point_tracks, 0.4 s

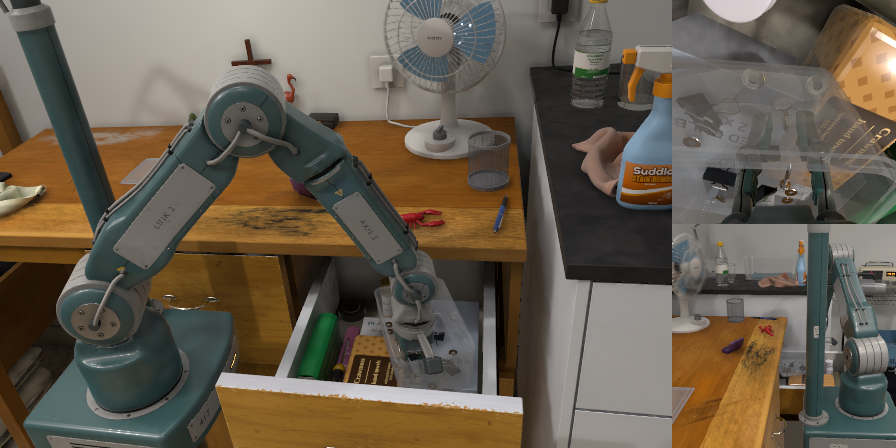R 136 250 1014, 9 83 54, -96 22 -18, 18. Camera 1514, -11 -85 -51
0: (412.6, 315.7, 0.949)
1: (424.2, 364.9, 1.017)
2: (403.7, 370.7, 1.010)

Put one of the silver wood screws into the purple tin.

0: (412.4, 318.8, 0.953)
1: (424.1, 367.5, 1.021)
2: (403.7, 373.4, 1.015)
